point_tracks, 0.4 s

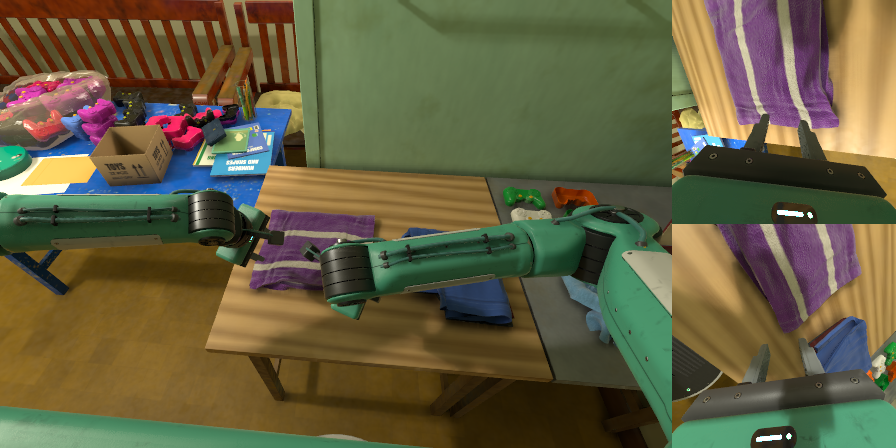R 56 132 636, 19 30 93, 40 -89 20, 43. L -161 50 708, 20 29 94, -40 90 -19, 43. Base. Head 5 49. Camera 1438, 0 -66 -75
0: (354.6, 281.0, 0.524)
1: (356.6, 303.4, 0.630)
2: (368.6, 274.3, 0.643)
10: (236.7, 231.2, 0.595)
11: (256.6, 258.2, 0.702)
12: (269.1, 232.7, 0.714)
base: (0.000, 0.000, 0.000)
head: (0.081, 0.849)

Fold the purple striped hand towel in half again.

0: (343.4, 270.8, 0.529)
1: (344.4, 300.9, 0.628)
2: (363.3, 273.4, 0.643)
10: (249.2, 208.5, 0.621)
11: (264.0, 243.4, 0.721)
12: (282.1, 220.5, 0.735)
